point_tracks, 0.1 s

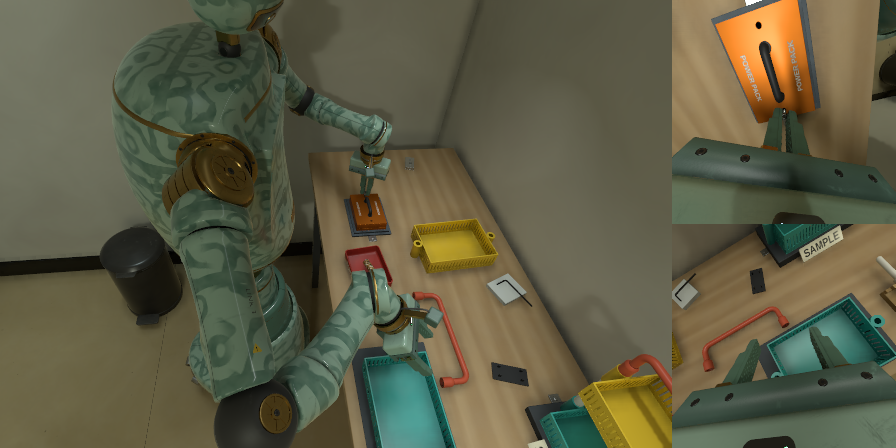R 177 252 769, 57 65 50, -19 70 -69, 69. L 92 -104 1204, -7 69 72, -94 -29 19, 7. Base. Camera 861, 7 -68 -73
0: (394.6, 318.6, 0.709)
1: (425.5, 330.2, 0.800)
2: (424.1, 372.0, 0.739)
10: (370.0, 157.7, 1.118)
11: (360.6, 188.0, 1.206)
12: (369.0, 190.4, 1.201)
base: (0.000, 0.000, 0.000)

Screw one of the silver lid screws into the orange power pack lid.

0: (394.8, 318.5, 0.709)
1: (425.6, 330.1, 0.800)
2: (424.3, 371.9, 0.739)
10: (369.7, 158.7, 1.119)
11: (361.5, 189.3, 1.207)
12: (367.7, 191.0, 1.203)
